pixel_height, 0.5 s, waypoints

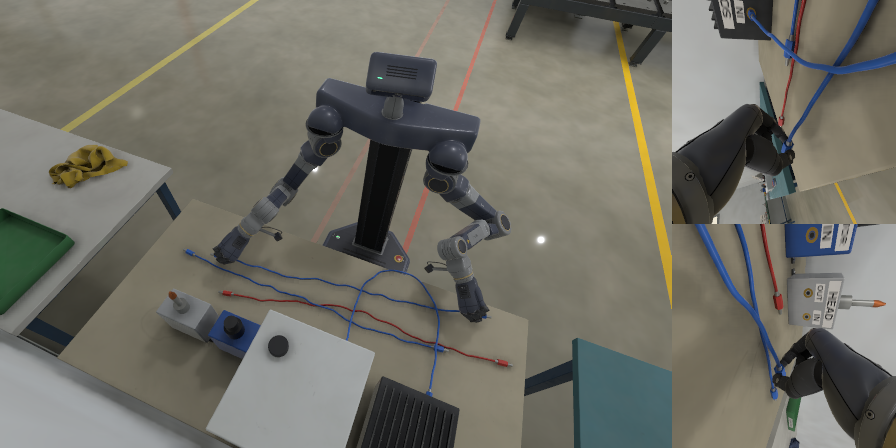R -355 1014 580, -72 68 14, -19 0 -98, 3, tips 16 33 124, 16 59 125, 6 44 66, -10 40 58, -21 40 53. L 491 1013 386, 71 68 -20, 27 0 96, 4, tips 16 -33 123, 16 -61 124, 7 -45 63, -10 -43 56, -22 -42 51. Base. Camera 1058, 3 81 58, 100 -4 0

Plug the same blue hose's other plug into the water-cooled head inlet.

R213250102503469491497t501517494i503484494m500501497r499502498l500502498 L473311103508537506496t501482494i503517494m500500500r500500500l500500500 B500500500
